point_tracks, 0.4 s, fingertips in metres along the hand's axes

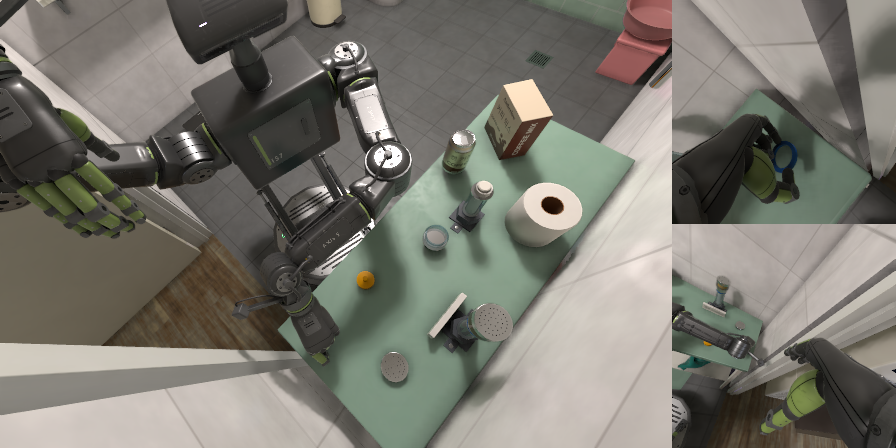R -277 -51 386, 14 39 91, 52 75 -40, 96, tips 15 -12 123, 21 106 124, 4 106 125, -13 107 122, -28 104 102. L -41 258 685, 13 39 91, -45 -79 41, 25, tips 16 -19 106, 16 -75 107, 6 -44 67, -10 -40 59, -21 -40 53. Camera 743, -14 -39 -91
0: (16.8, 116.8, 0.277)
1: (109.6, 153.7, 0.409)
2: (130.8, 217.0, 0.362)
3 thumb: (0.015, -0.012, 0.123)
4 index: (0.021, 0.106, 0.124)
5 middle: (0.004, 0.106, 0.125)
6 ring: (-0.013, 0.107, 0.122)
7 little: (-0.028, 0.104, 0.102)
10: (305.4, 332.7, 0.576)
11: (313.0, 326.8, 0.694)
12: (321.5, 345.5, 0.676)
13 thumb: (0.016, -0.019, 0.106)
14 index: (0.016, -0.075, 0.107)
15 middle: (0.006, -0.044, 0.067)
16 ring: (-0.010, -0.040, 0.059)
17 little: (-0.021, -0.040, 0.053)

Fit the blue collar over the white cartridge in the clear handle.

0: (17.4, 116.4, 0.277)
1: (110.0, 153.5, 0.409)
2: (131.1, 216.8, 0.362)
10: (329.0, 305.8, 0.536)
11: (333.7, 308.0, 0.651)
12: (341.6, 320.0, 0.639)
13 thumb: (0.016, -0.022, 0.106)
14 index: (0.017, -0.071, 0.107)
15 middle: (0.006, -0.045, 0.065)
16 ring: (-0.010, -0.040, 0.058)
17 little: (-0.021, -0.041, 0.052)
